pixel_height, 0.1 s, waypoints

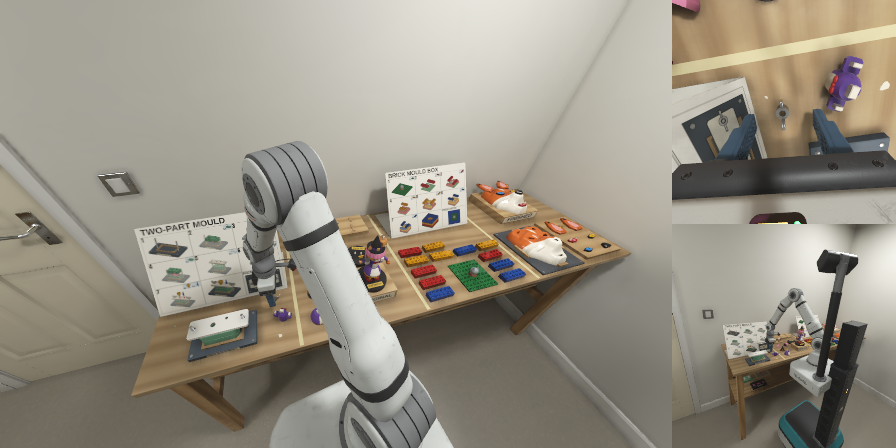R -218 673 448, 0 100 -1, 19 -1 -98, 64. Base. Camera 715, 0 63 78, 100 0 0

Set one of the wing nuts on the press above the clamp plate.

R272293038500500499474 B500500501
